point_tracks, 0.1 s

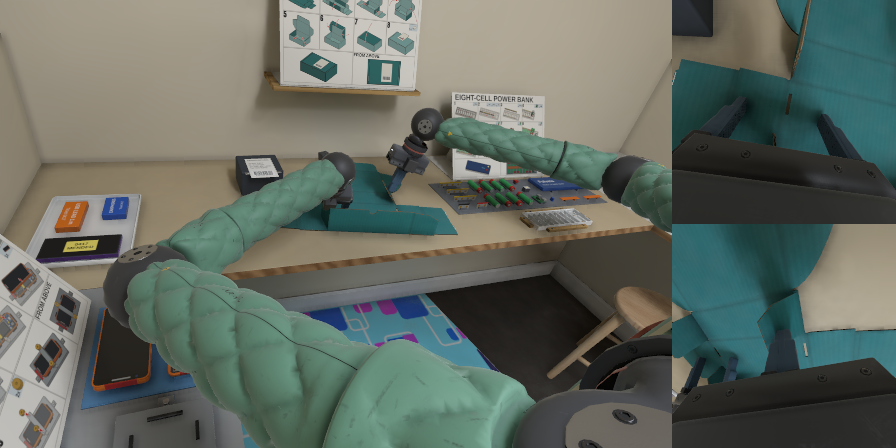R 169 -111 1191, -39 78 49, 91 27 31, 0. L -33 -49 1113, -17 35 92, 98 4 17, 100. Base. Camera 600, 13 -82 -56
0: (410.7, 151.3, 1.132)
1: (388.4, 185.0, 1.188)
2: (394.2, 186.9, 1.194)
10: (330.1, 186.7, 1.003)
11: (344.2, 206.5, 1.123)
12: (302.0, 204.3, 1.103)
base: (0.000, 0.000, 0.000)

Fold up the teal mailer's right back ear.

0: (418.3, 147.5, 1.131)
1: (398.4, 181.7, 1.196)
2: (404.4, 183.1, 1.201)
10: (329.7, 190.9, 1.010)
11: (343.9, 209.9, 1.131)
12: (301.9, 207.8, 1.111)
